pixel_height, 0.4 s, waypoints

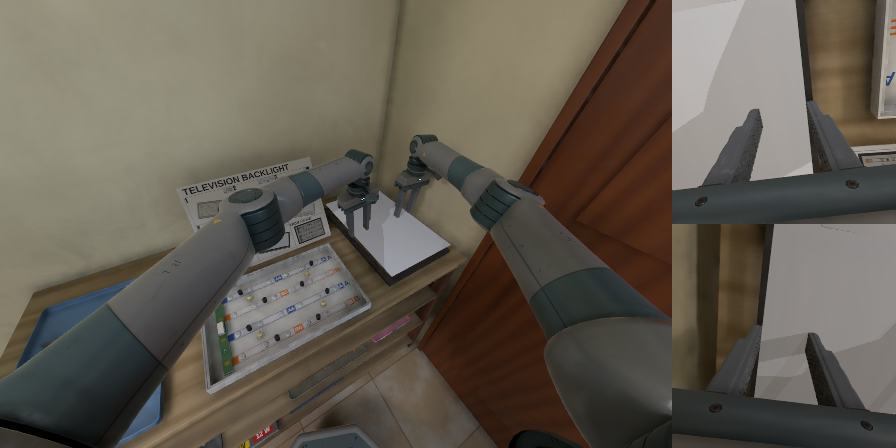R 262 544 693, -7 100 -5, -86 -9 -50, 51. L 81 544 591, 8 100 4, -86 9 -50, 52. Base. Camera 611, 0 66 75, 100 0 0

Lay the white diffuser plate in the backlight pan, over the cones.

R416217103500478501498 L379243103500478500498 B500500500
